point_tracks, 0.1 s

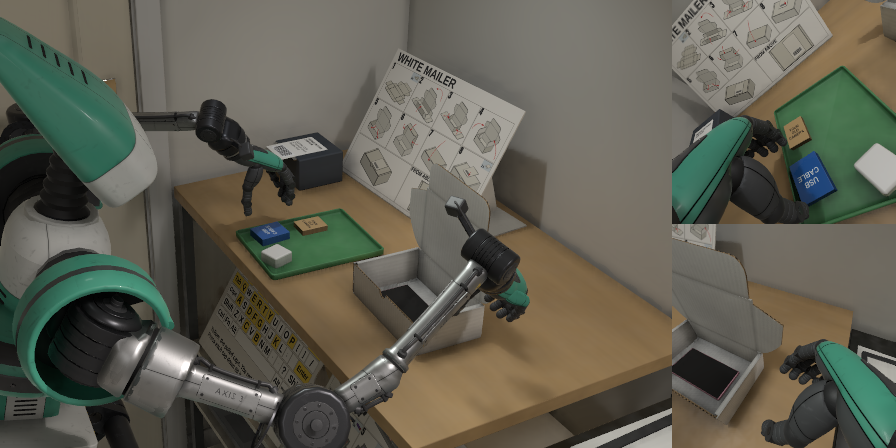R 217 126 1602, -37 57 73, 82 -17 55, 60, tips 15 9 124, 21 85 125, 4 85 125, -13 85 122, -28 87 109. L -134 -40 2017, -1 87 49, -85 25 -47, 72, tips 15 -3 125, 21 -91 125, 4 -91 125, -12 -91 121, -28 -93 108. Base. Camera 1834, 2 -88 -48
0: (512.1, 261.7, 1.514)
1: (454.4, 308.9, 1.580)
2: (492.7, 298.0, 1.624)
3: (0.015, 0.009, 0.124)
4: (0.021, 0.085, 0.125)
5: (0.004, 0.085, 0.125)
6: (-0.013, 0.085, 0.122)
7: (-0.028, 0.087, 0.109)
10: (265.1, 147.4, 1.958)
11: (246.0, 208.6, 1.995)
12: (287.2, 197.1, 2.038)
13: (0.015, -0.003, 0.125)
14: (0.021, -0.091, 0.125)
15: (0.004, -0.091, 0.125)
16: (-0.012, -0.091, 0.121)
17: (-0.028, -0.093, 0.108)
base: (0.000, 0.000, 0.000)

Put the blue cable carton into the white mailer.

0: (512.1, 261.4, 1.515)
1: (454.3, 308.7, 1.580)
2: (492.7, 297.7, 1.625)
6: (-0.012, 0.085, 0.122)
10: (265.6, 152.1, 1.960)
11: (246.4, 213.2, 1.997)
12: (287.6, 201.6, 2.040)
14: (0.021, -0.090, 0.125)
